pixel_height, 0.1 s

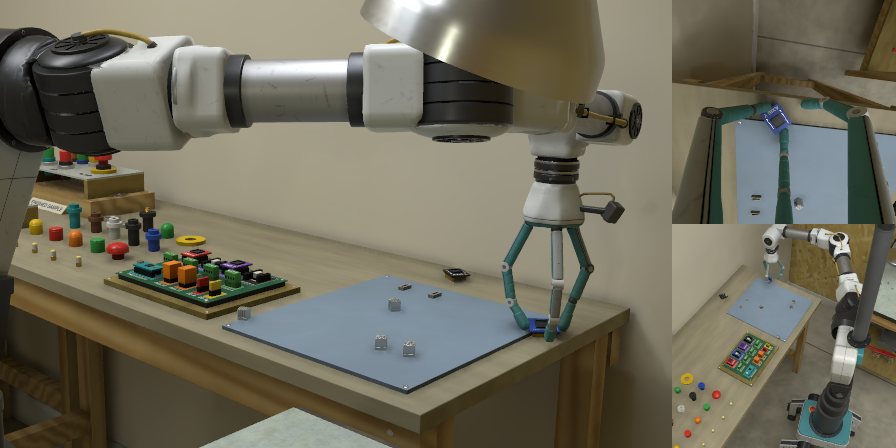R 299 404 1182, -1 100 -3, -90 -2 -43, 50, tips 0 -29 200, 31 18 199, -25 15 200. Base. Camera 418, 0 22 98, 100 -2 0

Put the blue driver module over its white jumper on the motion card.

R545321019500500500486t500507499i500501500m506491498 B500500500
